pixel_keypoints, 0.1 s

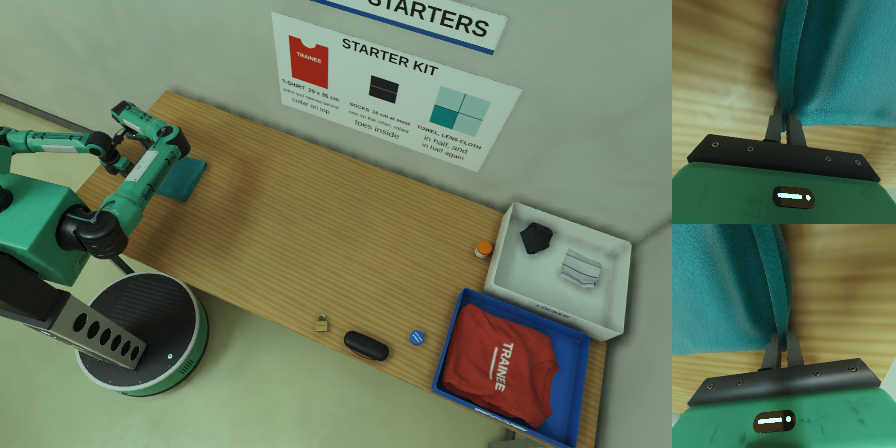R -795 -323 1825, 13 52 84, -94 -21 27, 9. L -844 -187 1748, 15 53 84, 93 21 -30, 8. Base. Camera 2303, 3 -48 -88

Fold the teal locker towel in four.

R301358502317387503314387501 L279403502297433503294432501 B500500500
